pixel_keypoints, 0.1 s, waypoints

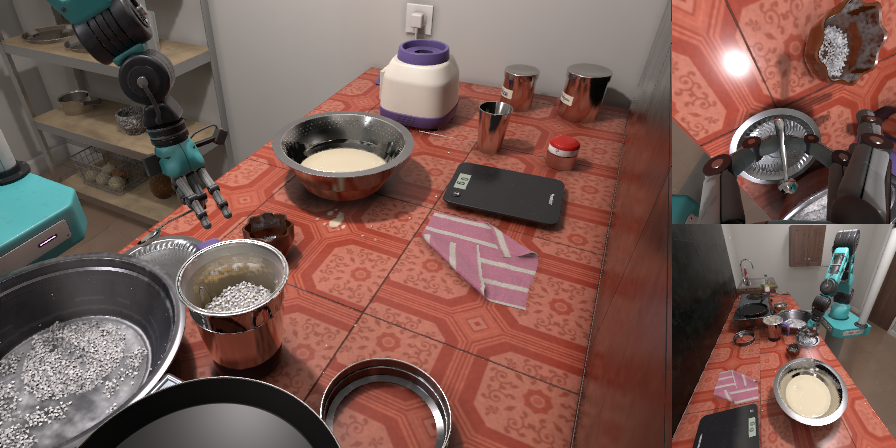R -239 -26 844, 18 86 47, 66 25 -71, 3, tips 0 -11 109, 19 75 117, 0 6 110, -19 74 117. Camera 571, -2 -80 -60

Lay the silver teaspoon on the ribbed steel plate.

R339404518354500510359505514t500504498i500500500m500493495r500500500
